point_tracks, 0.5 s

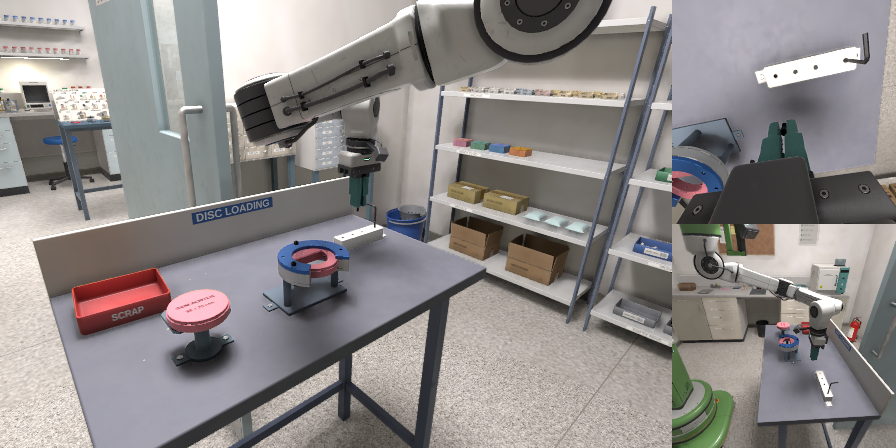R 54 -57 961, -2 93 36, 78 -21 58, 8. Base. Camera 441, 2 -93 -36
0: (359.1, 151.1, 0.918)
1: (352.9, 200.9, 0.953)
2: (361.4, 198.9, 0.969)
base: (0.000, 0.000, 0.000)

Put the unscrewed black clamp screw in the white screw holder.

0: (363.6, 165.2, 1.008)
1: (357.8, 209.3, 1.050)
2: (365.1, 209.1, 1.053)
